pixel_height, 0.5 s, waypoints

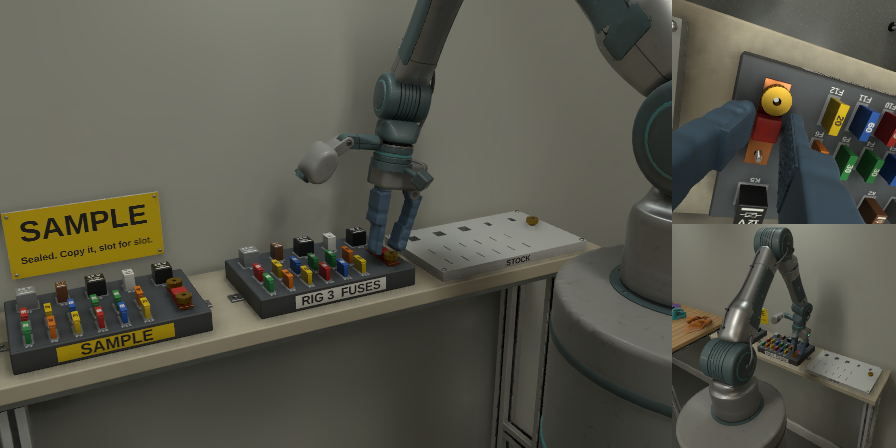R 64 444 1136, -15 98 -8, -89 -18 -42, 25. Base. Camera 489, -1 34 94, 100 2 0

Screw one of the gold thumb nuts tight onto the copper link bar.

R387251047502500500500 B500500500
